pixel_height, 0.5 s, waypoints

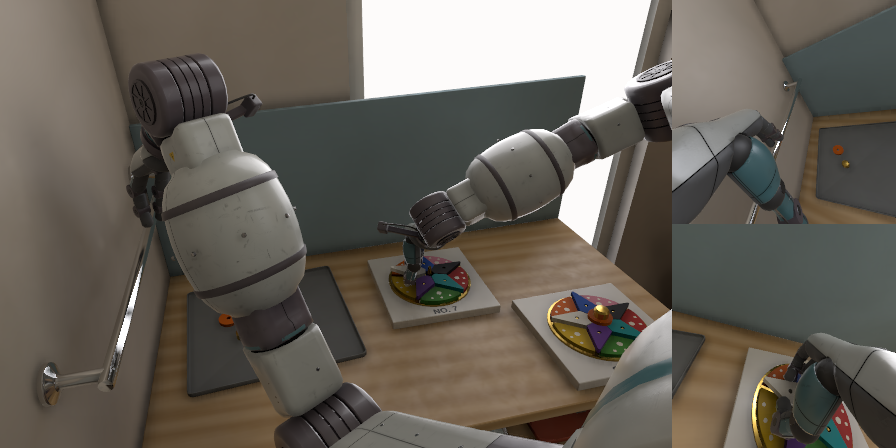R 133 679 935, -14 99 5, 17 -3 99, 15, tips 24 32 133, 26 81 135, 9 54 87. L -256 362 642, 0 100 0, 74 0 -67, 119, tips 21 14 152, 30 -130 154, 6 -130 154. Base. Camera 723, -3 50 87, 100 5 0

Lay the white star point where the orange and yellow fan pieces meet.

R408275035498500486498t500501499i500498500m500500500 L179225361t500500500i500500500m500500500 B500500500
